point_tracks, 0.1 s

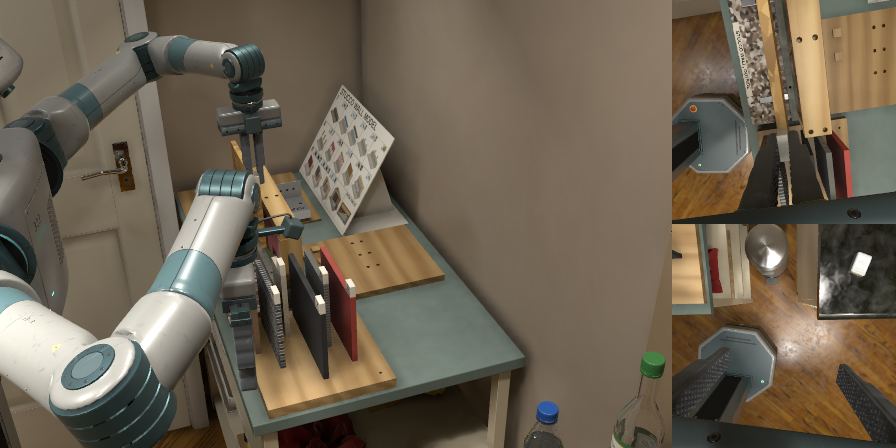R -133 187 1206, 3 86 51, 15 50 -85, 128. L -176 -100 1782, 5 87 49, 95 -19 24, 12. Base. Camera 1146, -4 -86 -51
0: (236.8, 282.5, 1.145)
1: (241.8, 319.6, 1.269)
2: (247.5, 383.0, 1.143)
10: (249.0, 125.9, 1.723)
11: (261.5, 175.7, 1.786)
12: (247.4, 178.3, 1.778)
base: (0.000, 0.000, 0.000)

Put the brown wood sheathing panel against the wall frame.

0: (237.0, 282.6, 1.145)
1: (241.9, 319.8, 1.269)
2: (247.7, 383.1, 1.142)
10: (255.8, 142.0, 1.784)
11: (264.8, 189.7, 1.847)
12: (256.2, 191.3, 1.842)
